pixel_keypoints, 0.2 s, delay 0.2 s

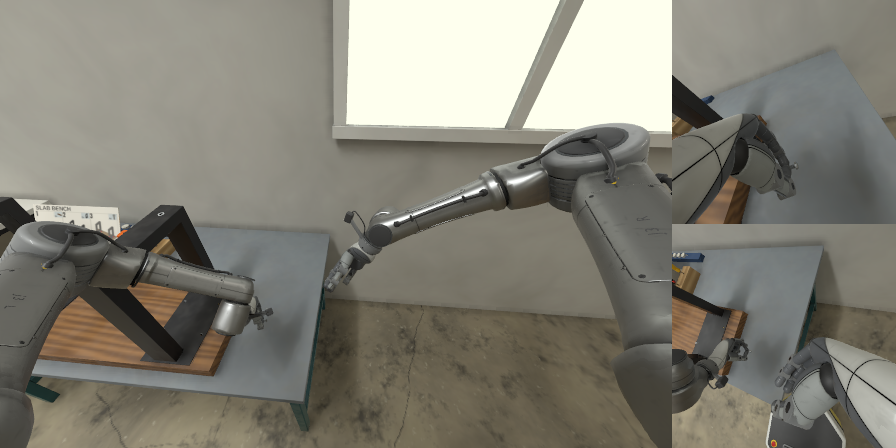R -15 170 619, -59 78 -21, -8 21 98, 18, tips 16 33 134, 25 68 135, 7 68 136, -11 43 72. L -261 340 783, 15 79 60, 36 52 -78, 0, tips 19 -44 122, 20 -57 124, 7 -48 69, -11 -46 62. Base. Head -2 37. Camera 1489, 0 -79 -61

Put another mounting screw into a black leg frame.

R505565573475605564476606568t500500500r500500500 L409611490423649481424638493t500494498i501505498m500500500r499499499 B500500500
